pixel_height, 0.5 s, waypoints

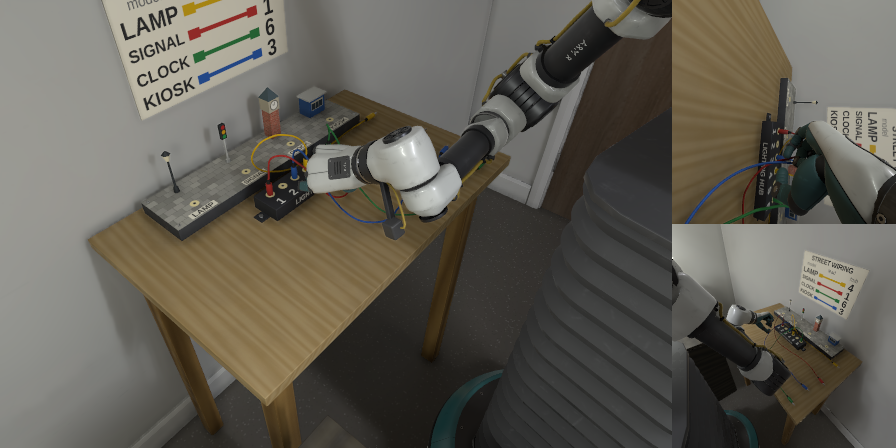R -20 549 679, -5 71 70, -100 -2 -6, 6, tips 17 32 106, 18 63 108, 6 43 73, -10 41 64, -22 40 58. Base. Camera 633, -1 69 73, 100 1 0

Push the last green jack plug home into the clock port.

R346205046492501498501t500500500m500500500r500499501l501499501 B500500500
